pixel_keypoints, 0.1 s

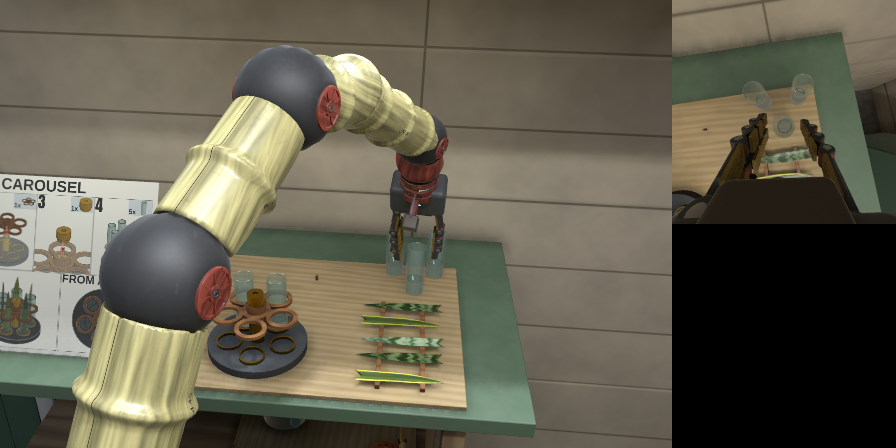R 150 43 1344, 6 63 77, 98 11 -17, 53. Camera 1665, 1 -87 -49

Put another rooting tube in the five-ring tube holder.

R581470500571531497588535502
